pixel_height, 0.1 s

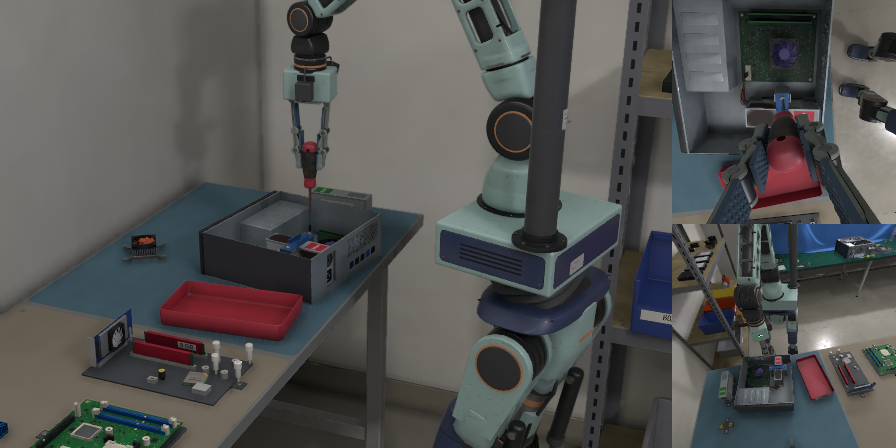R -50 683 1993, -1 100 -1, 97 0 -26, 29. Base. Camera 945, 0 38 92, 100 0 0

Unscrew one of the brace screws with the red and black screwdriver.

R309156262500556499491 B500500500
